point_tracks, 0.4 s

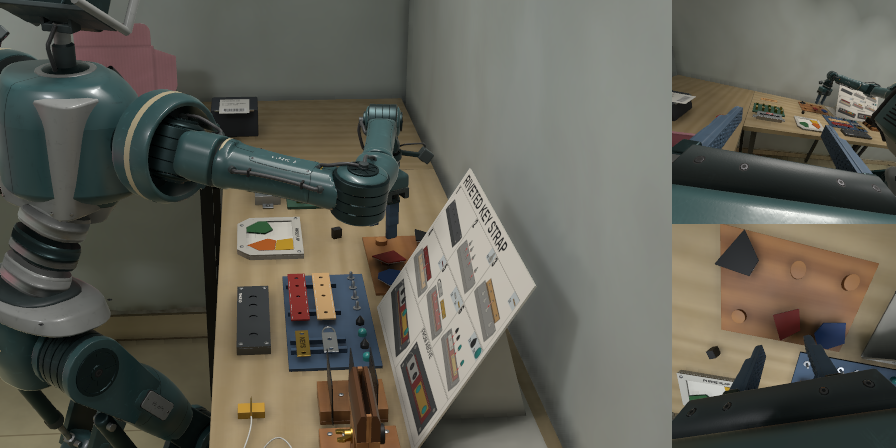R 87 3 1918, 1 90 43, 49 37 -79, 54. L -587 -313 2169, 100 9 -2, -5 38 -92, 110. Base. Camera 882, 1 -91 -41
0: (381.6, 165.7, 1.867)
1: (370.9, 217.3, 1.947)
2: (391.6, 231.9, 1.889)
10: (4.9, 71.7, 2.171)
11: (50.8, 84.6, 2.109)
12: (69.4, 69.4, 2.229)
base: (0.000, 0.000, 0.000)

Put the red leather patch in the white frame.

0: (389.1, 178.1, 1.874)
1: (376.6, 229.8, 1.952)
2: (397.8, 244.3, 1.894)
10: (4.9, 71.8, 2.171)
11: (50.8, 84.7, 2.109)
12: (69.4, 69.5, 2.229)
